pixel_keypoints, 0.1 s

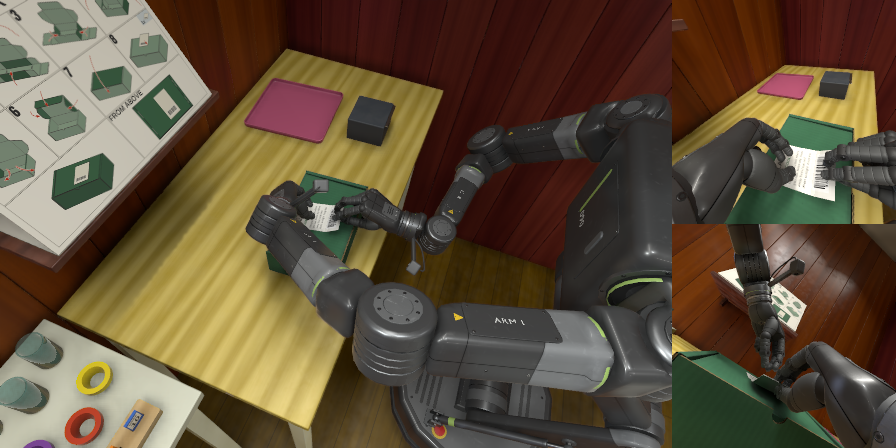R 8 -18 930, -84 6 54, -45 -64 -63, 0, tips 15 41 124, 24 51 125, 6 53 125, -10 43 56, -22 42 51. L -63 -31 913, 41 32 85, 41 77 -49, 13, tips 15 -33 125, 24 -61 125, 6 -61 125, -10 -40 66, -21 -39 60. Base. Camera 852, 4 -58 -81

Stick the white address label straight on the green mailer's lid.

R549485494505493497501484498t502509497i498492497m500495497r500500500l501499501 L444446500475488498469468502t500500500i500500500m500501500r500500500l501500500 B500500500
